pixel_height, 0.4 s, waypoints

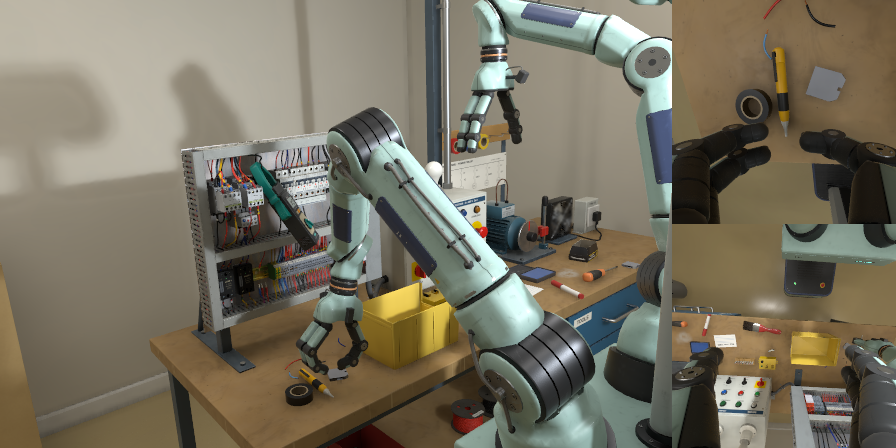R 362 146 1287, 0 100 0, -80 0 -59, 152, tips 0 -92 177, 15 90 178, -15 90 178. L -48 606 1081, -21 97 -13, 83 24 51, 34, tips 0 30 158, 15 -27 160, -15 -27 160. Camera 669, -1 25 97, 100 6 0

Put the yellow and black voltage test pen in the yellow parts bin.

R492139523i500500500m500500500 L324366061501500499496t500498499i500501500m500501500
